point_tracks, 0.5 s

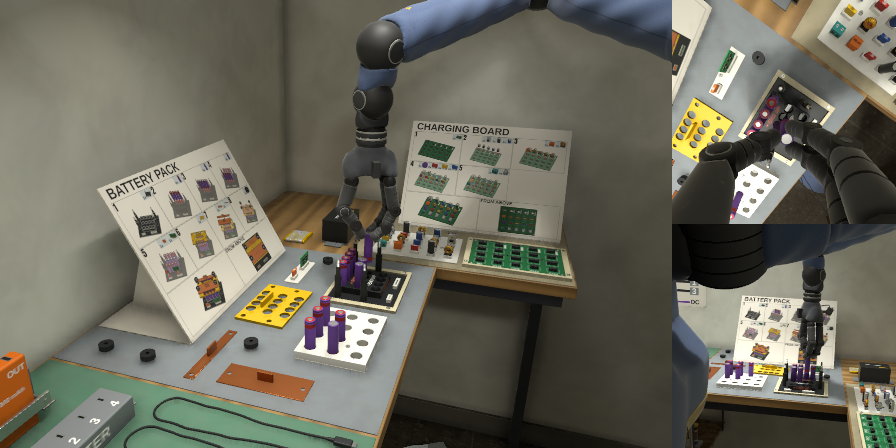R 65 12 1081, -2 94 35, 98 -6 20, 4, tips 0 -15 176, 15 11 178, -15 12 178. Base. Camera 1320, 1 -94 -35
0: (368.9, 171.9, 1.040)
1: (361.0, 229.1, 1.079)
2: (372.2, 228.4, 1.083)
3: (0.000, -0.015, 0.176)
4: (0.015, 0.011, 0.178)
5: (-0.015, 0.012, 0.178)
base: (0.000, 0.000, 0.000)

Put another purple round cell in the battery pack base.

0: (369.2, 179.3, 1.044)
1: (361.9, 235.8, 1.084)
2: (371.3, 235.2, 1.088)
3: (0.000, -0.006, 0.172)
4: (0.015, 0.003, 0.174)
5: (-0.015, 0.006, 0.175)
